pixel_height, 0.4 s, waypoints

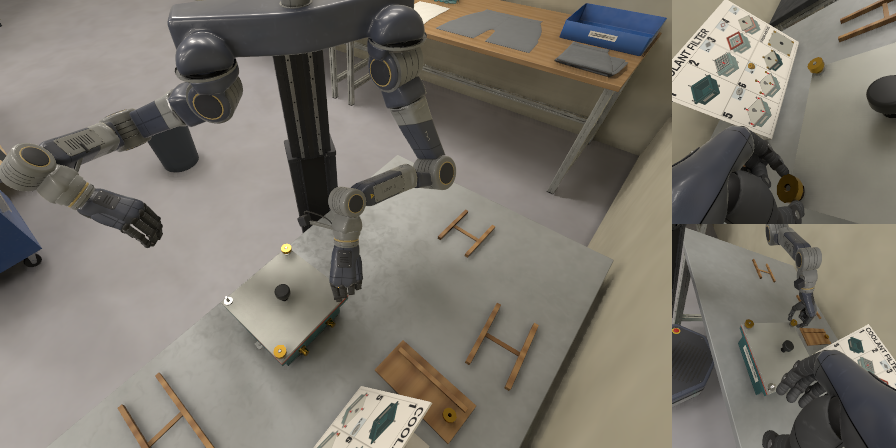R -469 595 498, -1 100 0, 100 1 -4, 40, tips 15 19 124, 21 74 126, 4 74 125, -13 75 122, -28 76 109. L -30 789 448, 0 100 0, 9 0 100, 17, tips 16 -24 124, 15 -69 125, 6 -44 69, -10 -42 62, -22 -40 56. Base. Camera 916, -4 76 65, 100 5 0

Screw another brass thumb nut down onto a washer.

R143232322500500500501t500500500i500499500m500500500r500500500l500500500 L340289127500500500483t498486498i502514498m500500500r500500500l501500499 B500500500
